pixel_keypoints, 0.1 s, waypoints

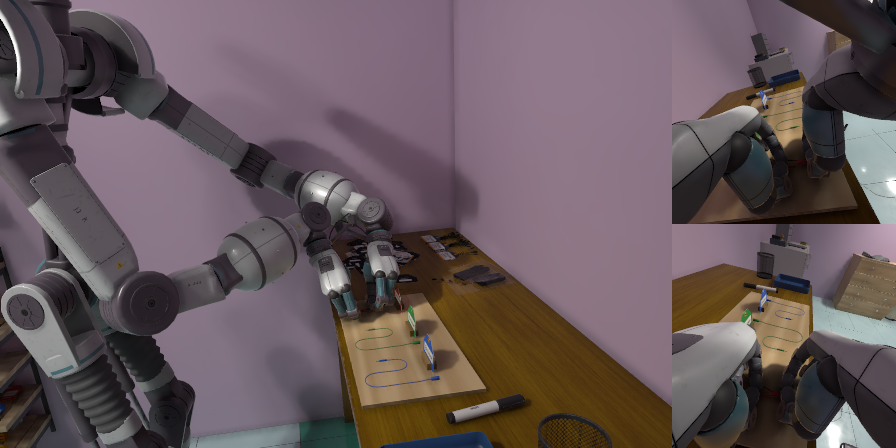R 46 218 1116, 41 86 32, 0 35 -94, 0, tips 23 49 131, 29 66 134, 9 56 77. L 94 208 1131, -13 99 5, -33 -9 94, 0, tips 24 -50 131, 28 -65 134, 9 -55 82. Base. Camera 535, -8 -96 -28

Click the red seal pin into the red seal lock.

R497573502518633500518639500t503512494i502489494m500499505 L544555500536626500539630500t501496499i501505498m500500499 B500500500
